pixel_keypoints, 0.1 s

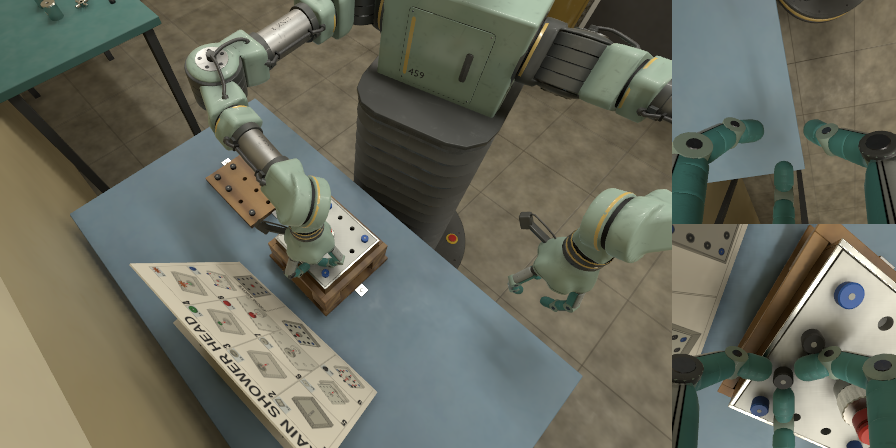R -48 78 775, 1 48 88, 69 -64 34, 21, tips 0 -19 132, 16 9 132, -16 9 132. L 360 114 672, 1 48 88, 46 -78 42, 39, tips 0 27 146, 24 -14 147, -24 -14 147. Base. Camera 818, -1 -48 -88

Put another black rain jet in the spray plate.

R472516499468566498484544501t500498501i502502500m498502500 L732554500700570502692616498t500500500i500500500m500499500 B500500500
